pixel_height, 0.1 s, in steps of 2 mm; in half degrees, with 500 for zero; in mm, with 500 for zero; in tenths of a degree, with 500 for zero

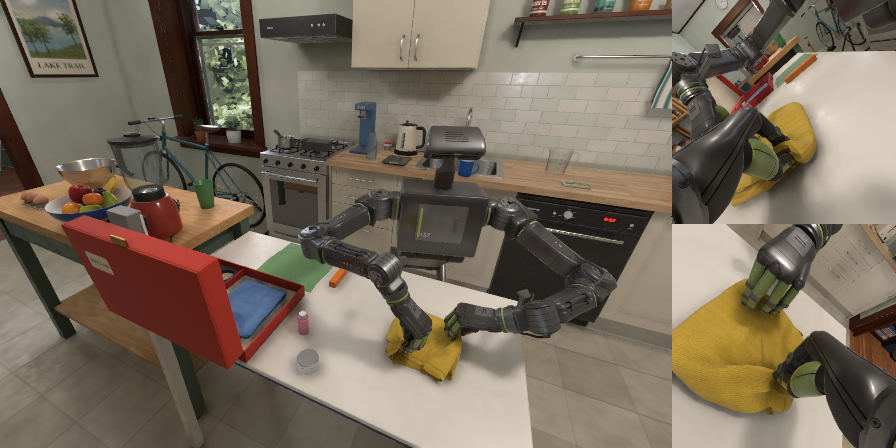R 196 624 563, -11 99 6, 87 13 -48, 0, tips 13 45 123, 21 45 124, 2 51 128, -13 47 121, -28 49 109. L 333 642 614, -33 93 17, 81 37 -44, 2, tips 15 -35 124, 21 -52 126, 6 -52 126, -13 -45 120, -28 -49 109. Base. Camera 1469, 0 45 89, 100 -1 0

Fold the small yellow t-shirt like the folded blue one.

R408337427493500487500t508539475i496478487m504482490r500501500l500500500 L452330414500500500498t506457475i496528484m498514491r501504498l500499500 B500500500
